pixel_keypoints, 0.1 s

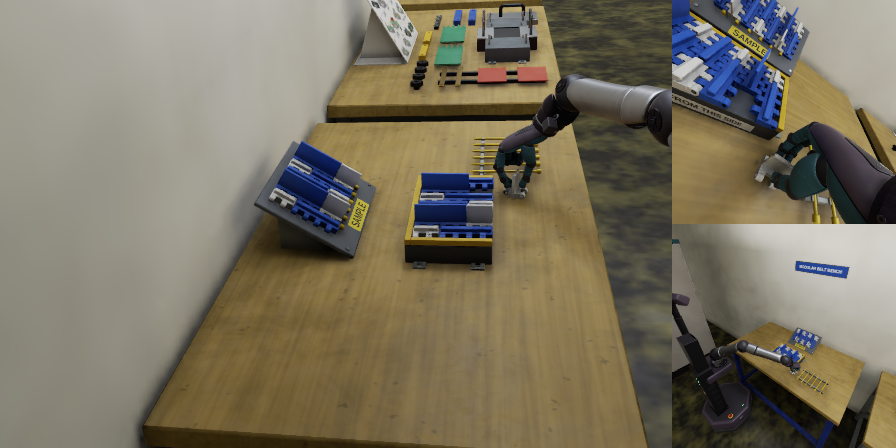R 400 -95 1748, 7 89 45, -90 -13 41, 16, tips 15 31 125, 24 62 126, 6 62 125, -10 40 66, -21 39 60. Base. Camera 766, -8 -89 -45

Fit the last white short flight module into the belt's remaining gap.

R678360500683437501670435499t500500500i500500500m500500500r500500500l500500500 B500500500
